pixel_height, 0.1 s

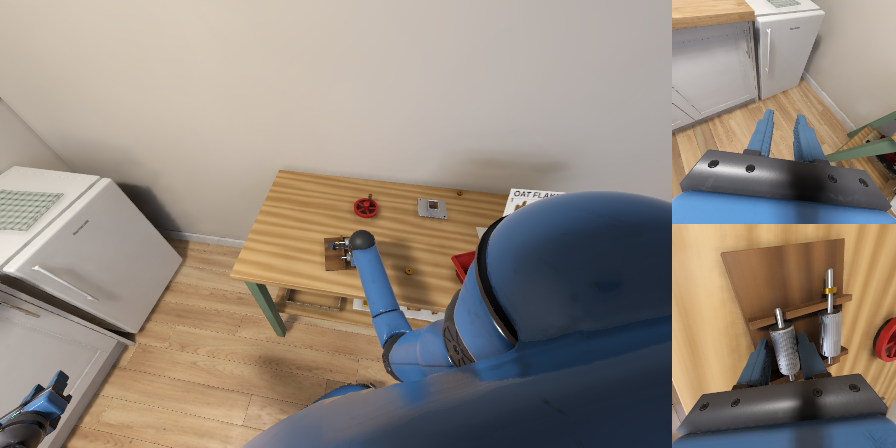R 70 833 513, -3 94 35, -7 -35 94, 39. L -644 679 82, -54 58 61, 75 0 67, 30. Base. Camera 864, 0 78 63, 100 0 0

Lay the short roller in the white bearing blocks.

R354256030500500500481 B500500500
